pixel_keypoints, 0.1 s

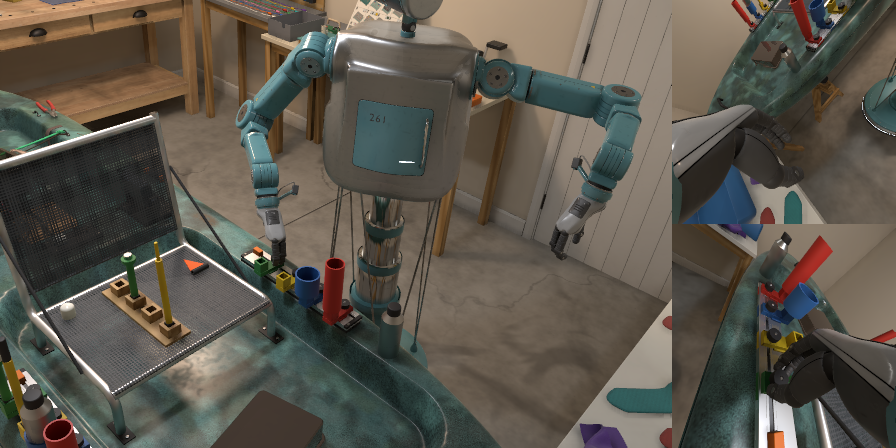R -162 90 1713, -6 83 55, 24 55 -80, 21, tips 17 29 124, 24 63 125, 6 65 126. L 541 51 1466, 18 70 69, 76 -54 34, 40, tips 15 -19 124, 24 -74 125, 6 -74 126. Base. Camera 1066, 6 -83 -55

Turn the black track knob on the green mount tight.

R440493500437540501442555498t500499500i501501500m500501500 L734476500737521499722541501t500499500i500500500m500501500 B500500500
